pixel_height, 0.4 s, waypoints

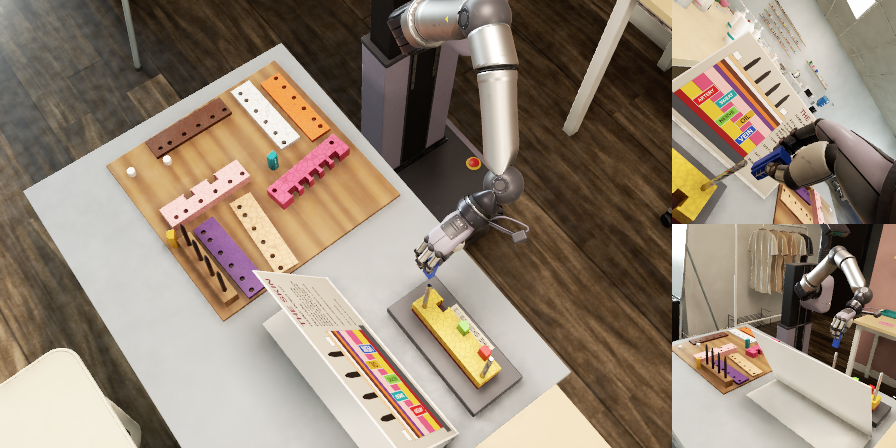R 152 1338 580, -25 96 -15, -79 -30 -54, 13, tips 13 27 104, 18 53 105, 4 53 104, -10 48 102. Base. Camera 1576, -2 90 45, 100 2 0

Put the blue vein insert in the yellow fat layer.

R447294142500500500487t501512496i499493498m500496498r500500500 B500500500
